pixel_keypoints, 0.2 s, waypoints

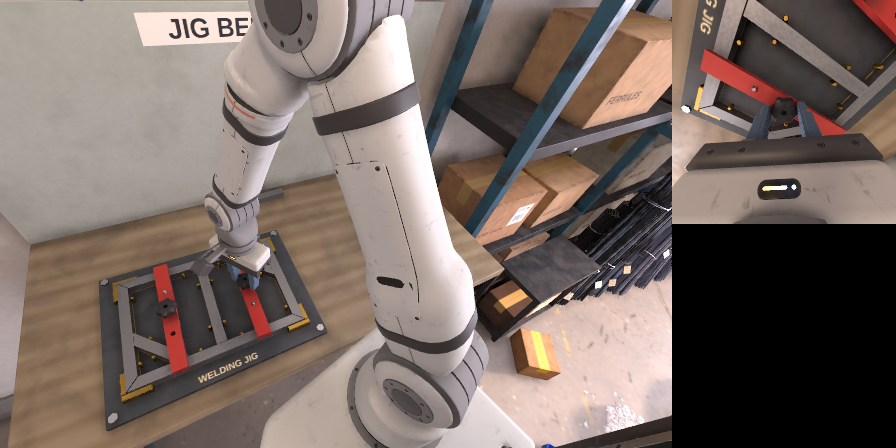R -199 120 697, -11 68 73, -89 -39 22, 38. Base. Camera 671, 12 -68 -73

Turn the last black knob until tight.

R403528500409587499409575500 B499500500
